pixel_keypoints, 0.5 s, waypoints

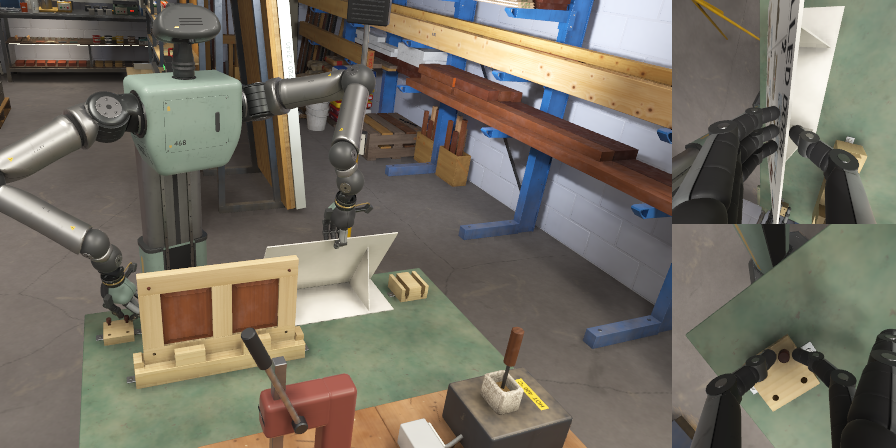R -608 263 1592, -3 75 66, 98 15 -11, 18, tips 0 -18 145, 23 101 131, 0 17 147, -23 102 129. L -1 49 1654, -17 71 68, 32 69 -65, 11, tips 0 15 145, 23 -14 146, 0 -14 146, -23 -14 146. Base. Camera 1033, 7 -89 -44

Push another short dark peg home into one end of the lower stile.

R281592500288633499294634500t500516494i500499501m500477491r500496503 L506480500499526502498520498t500495500i500508500m500509500r500509500 B500500500
